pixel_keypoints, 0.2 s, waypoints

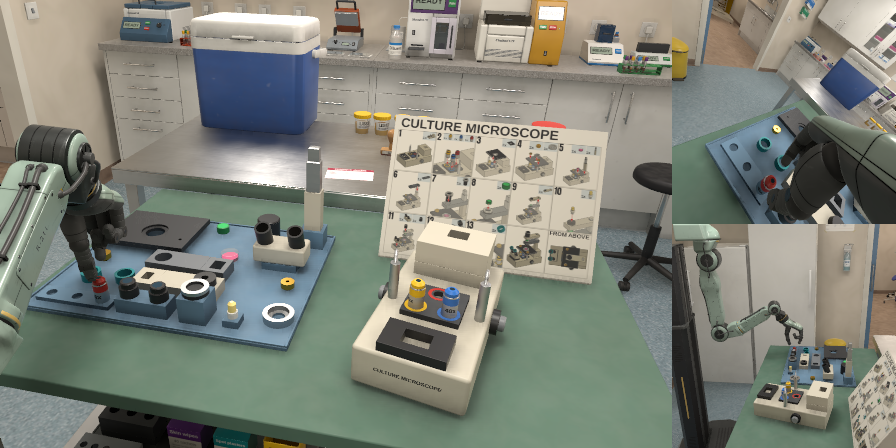R -404 61 887, -3 89 45, -14 -45 88, 25, tips 19 26 149, 19 86 150, 8 52 89, -13 48 79. Camera 561, 3 -89 -45

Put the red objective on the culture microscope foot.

R249468508259573510264555505t500500500i500500500m500500499r500500500
